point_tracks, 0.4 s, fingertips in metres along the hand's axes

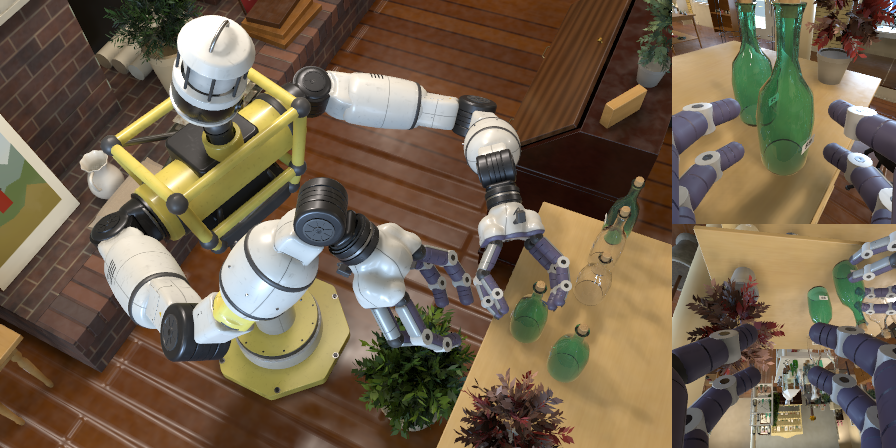R 202 173 1221, 67 57 47, 35 -81 48, 59, tips 29 -42 234, 29 42 235, -29 43 234, -29 -43 234. L 441 183 1519, 14 95 -29, -99 15 -1, 102, tips 30 64 234, 29 -64 234, -29 -63 234, -29 64 234. Camera 1474, -9 -56 -82
0: (403.7, 282.0, 1.164)
1: (437.9, 335.2, 1.202)
2: (449.5, 297.8, 1.240)
3 thumb: (0.029, -0.042, 0.234)
4 index: (0.029, 0.042, 0.235)
5 middle: (-0.029, 0.043, 0.234)
6 ring: (-0.029, -0.043, 0.234)
10: (514.8, 252.3, 1.554)
11: (500.1, 306.1, 1.518)
12: (552.5, 298.3, 1.519)
13 thumb: (0.030, 0.064, 0.234)
14 index: (0.029, -0.064, 0.234)
15 middle: (-0.029, -0.063, 0.234)
16 ring: (-0.029, 0.064, 0.234)

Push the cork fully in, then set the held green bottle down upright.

0: (403.8, 281.6, 1.164)
1: (437.9, 335.1, 1.202)
2: (449.7, 297.3, 1.240)
3 thumb: (0.029, -0.043, 0.235)
4 index: (0.029, 0.043, 0.234)
10: (507.0, 221.0, 1.586)
11: (491.7, 272.9, 1.551)
12: (543.7, 265.6, 1.552)
13 thumb: (0.030, 0.065, 0.234)
14 index: (0.029, -0.065, 0.234)
15 middle: (-0.029, -0.065, 0.234)
16 ring: (-0.029, 0.065, 0.234)
